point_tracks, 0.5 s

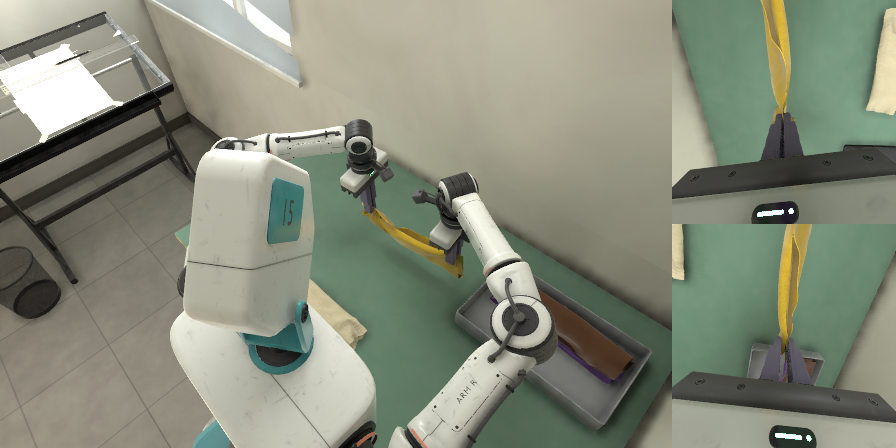R 284 79 1047, 18 56 81, 65 -69 32, 11. L 93 -47 1172, 16 57 81, -65 67 -35, 3. Base. Camera 1025, -7 -65 -76
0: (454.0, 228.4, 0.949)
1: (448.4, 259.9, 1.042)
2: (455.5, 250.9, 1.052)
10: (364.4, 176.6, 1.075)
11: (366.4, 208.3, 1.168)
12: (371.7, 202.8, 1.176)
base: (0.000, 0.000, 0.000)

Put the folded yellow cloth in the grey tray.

0: (471.1, 228.4, 0.928)
1: (464.9, 259.5, 1.022)
2: (471.1, 250.9, 1.031)
10: (375.2, 177.6, 1.050)
11: (377.1, 209.8, 1.143)
12: (382.3, 203.8, 1.151)
